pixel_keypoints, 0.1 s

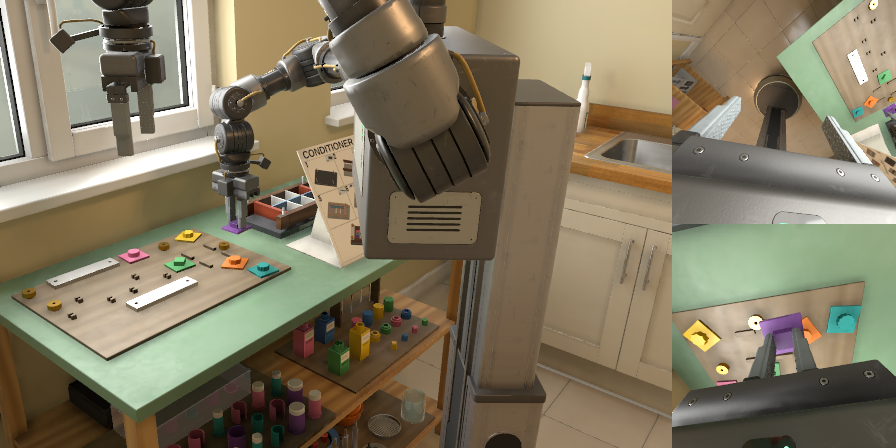R -240 -7 1549, -3 92 38, 82 24 -52, 23. L -286 -127 918, -2 92 38, -2 -38 92, 110. Base. Camera 693, 2 -92 -38

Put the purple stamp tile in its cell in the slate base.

R413407531411474527417477534 L293239499 B500500500
